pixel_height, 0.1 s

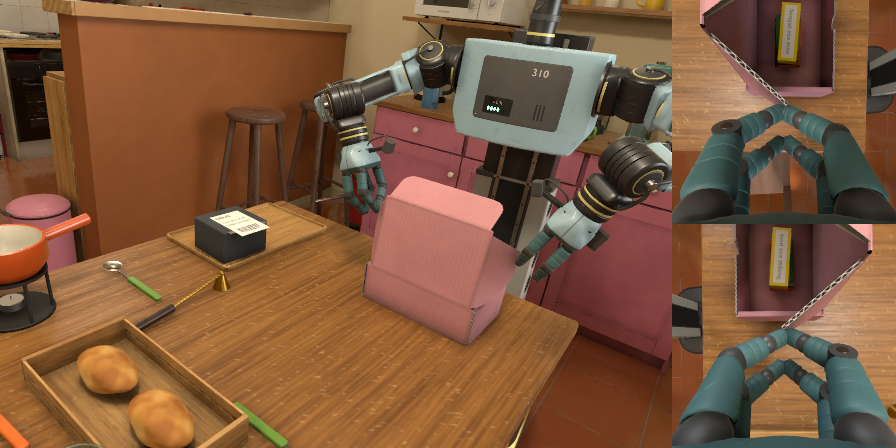R 107 358 937, 33 91 -26, -62 0 -78, 0, tips 18 -1 128, 19 6 130, -19 5 129, -19 -5 129. L 370 358 726, -33 91 26, 62 1 78, 0, tips 18 2 129, 19 -5 129, -19 -4 129, -19 5 130. Base. Camera 521, 4 39 92, 100 -10 0

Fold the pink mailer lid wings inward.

R384210160500500499500t501525483i500462469m500463468r500537468 L518259160501500500500t501477486i500533476m500532477r500467476 B500500500
